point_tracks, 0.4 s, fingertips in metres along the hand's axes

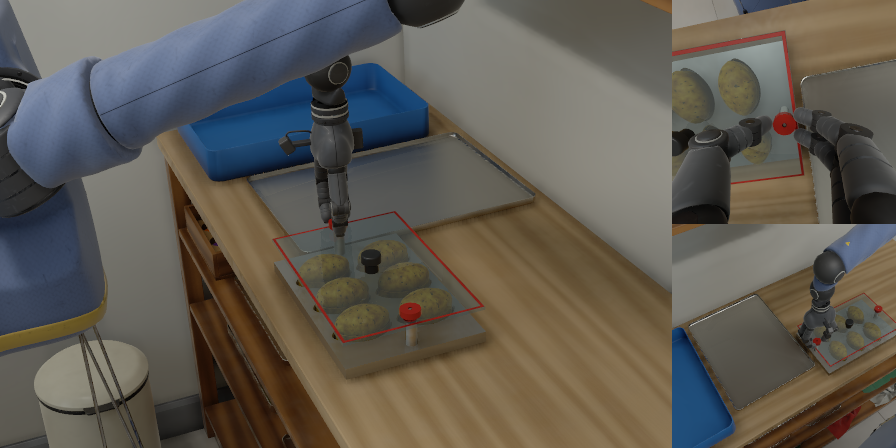R 2 -13 1867, 6 88 47, -13 -46 88, 28, tips 0 -27 176, 15 22 177, -15 25 178. Base. Camera 958, -6 -88 -47
0: (331.6, 149.9, 1.810)
1: (338.0, 222.0, 1.846)
2: (334.3, 208.9, 1.888)
3 thumb: (0.000, -0.027, 0.176)
4 index: (0.015, 0.022, 0.177)
5 middle: (-0.015, 0.025, 0.178)
base: (0.000, 0.000, 0.000)

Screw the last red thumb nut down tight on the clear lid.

0: (331.6, 149.7, 1.810)
1: (338.9, 225.1, 1.836)
2: (333.4, 205.7, 1.898)
3 thumb: (0.000, -0.037, 0.177)
4 index: (0.015, 0.036, 0.177)
5 middle: (-0.015, 0.035, 0.178)
